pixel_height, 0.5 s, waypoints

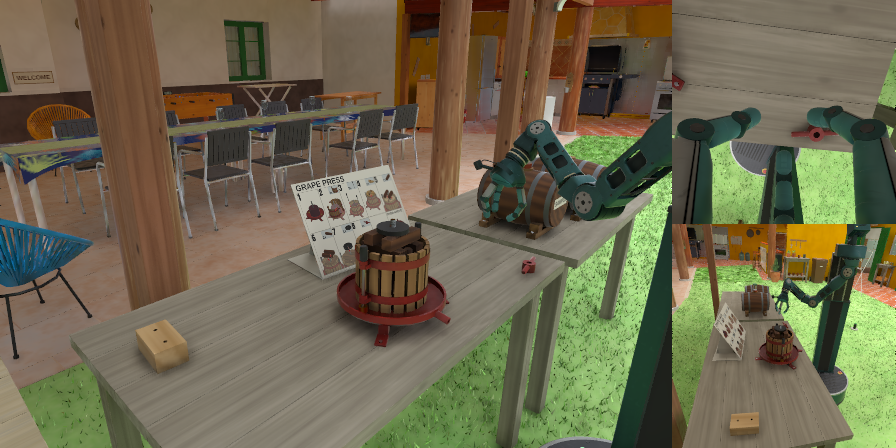R 466 423 1262, -12 99 10, 92 7 38, 56, tips 0 -36 153, 31 18 152, -31 18 152. Base. Camera 619, 0 34 94, 100 1 0

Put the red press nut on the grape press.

R521227136501501499501t500500500i500500500m500500500 B500500500
